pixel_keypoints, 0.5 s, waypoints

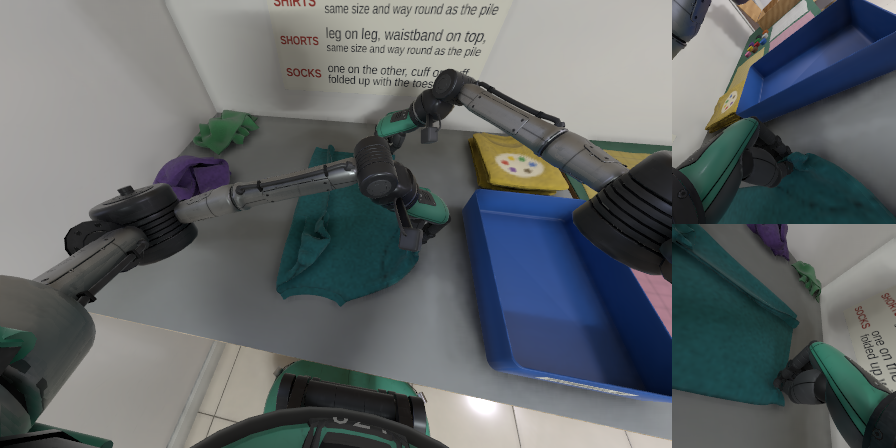R 139 -189 614, 10 42 90, -93 -29 24, 0, tips 12 49 123, 21 47 124, 2 49 125, -12 47 121, -27 49 110. L 163 30 455, 3 56 82, -98 16 -7, 0, tips 13 -38 124, 22 -50 126, 3 -50 125, -12 -47 122, -27 -49 109. Base. Head 9 43. Camera 428, -3 -57 -82

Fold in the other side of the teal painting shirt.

R555333481553391485546389485t503495502i500503501m502502500r500504500l500504500 L598453465573515472583514472t506467484i497518492m502510495r500499500l500500500 B500500500 E499500
